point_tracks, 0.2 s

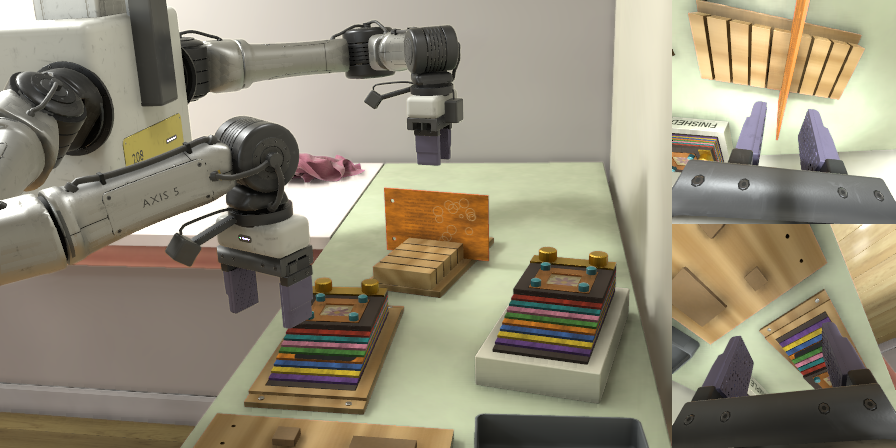R -74 90 947, 7 95 31, -78 -14 61, 70. L 163 -115 1416, 7 95 30, 47 -30 83, 35. Base. Camera 524, -6 -95 -30
0: (258.5, 200.6, 0.910)
1: (299.2, 312.1, 0.920)
2: (239.8, 296.1, 0.974)
10: (430.8, 81.5, 1.380)
11: (439.2, 149.9, 1.439)
12: (426.7, 157.5, 1.393)
base: (0.000, 0.000, 0.000)

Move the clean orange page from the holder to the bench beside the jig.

0: (267.8, 205.4, 0.912)
1: (313.6, 312.9, 0.930)
2: (242.9, 303.8, 0.968)
10: (431.3, 81.5, 1.382)
11: (439.4, 149.7, 1.441)
12: (427.0, 157.3, 1.396)
